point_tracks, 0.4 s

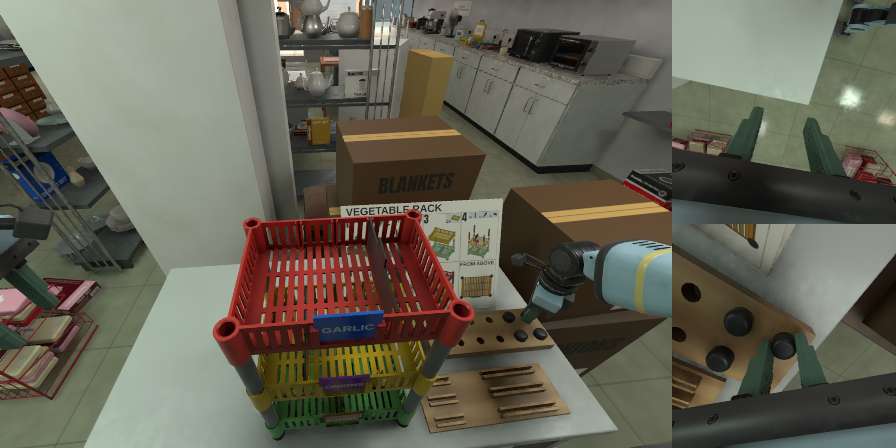R 495 231 689, -1 76 64, 64 -49 59, 25. L -384 118 334, 0 78 63, 9 63 -77, 45. Base. Head -7 40. Camera 659, 0 -77 -64
0: (552.4, 284.1, 0.612)
1: (525.9, 319.1, 0.676)
2: (529.7, 307.1, 0.703)
10: (-63.3, 248.9, 0.259)
11: (4.3, 343.3, 0.309)
12: (46.2, 295.9, 0.359)
base: (0.000, 0.000, 0.000)
head: (-0.127, 0.697)

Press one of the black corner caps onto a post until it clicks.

0: (557.5, 277.5, 0.597)
1: (530.9, 310.5, 0.668)
2: (532.6, 305.1, 0.680)
